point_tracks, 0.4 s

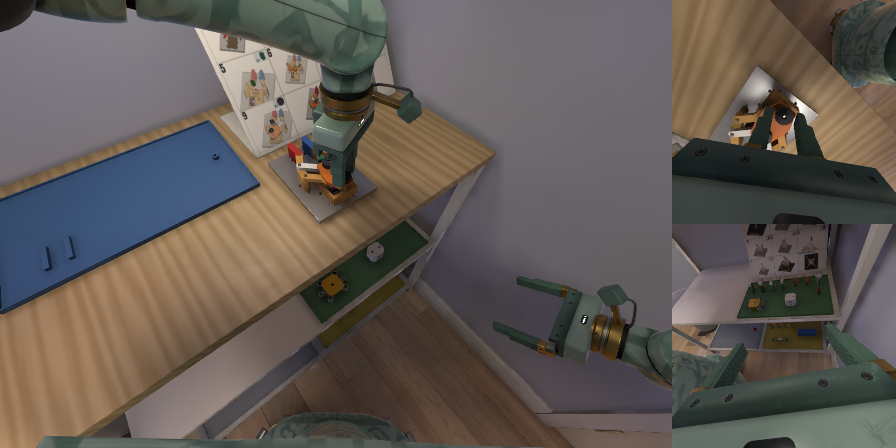R 349 158 545, -64 -16 75, 65 -63 42, 110. L 14 -88 474, 0 57 82, -45 73 -51, 30. Base. Camera 1235, 0 -57 -82
0: (593.4, 330.7, 0.455)
1: (498.5, 329.1, 0.518)
2: (523.8, 279.2, 0.572)
10: (344.8, 107.5, 0.375)
11: (336.3, 181.1, 0.461)
12: (349.1, 162.5, 0.487)
base: (0.000, 0.000, 0.000)

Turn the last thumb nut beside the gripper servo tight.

0: (593.3, 330.7, 0.455)
1: (498.4, 329.2, 0.518)
2: (523.7, 279.3, 0.572)
10: (345.0, 108.0, 0.375)
11: (340.2, 176.2, 0.468)
12: (345.9, 167.9, 0.480)
